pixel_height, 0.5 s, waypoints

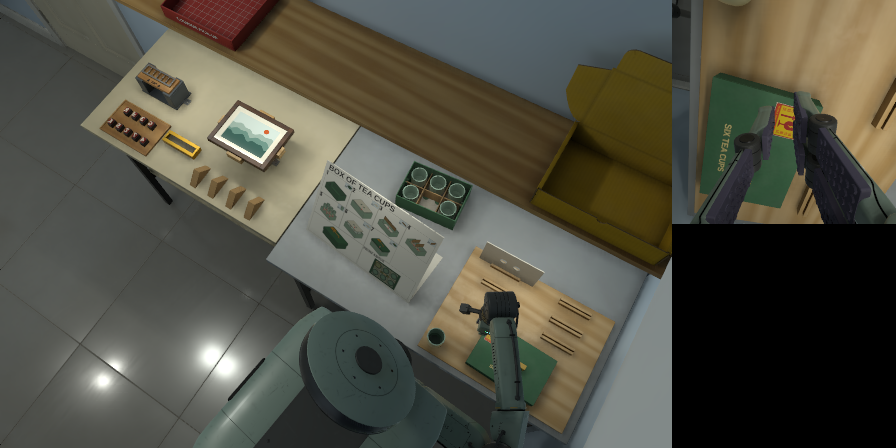R 309 1629 354, 1 100 0, 33 0 95, 16. Base. Camera 1763, -6 92 39, 100 7 0

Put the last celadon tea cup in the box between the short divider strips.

R485350135500518500500 B500500500
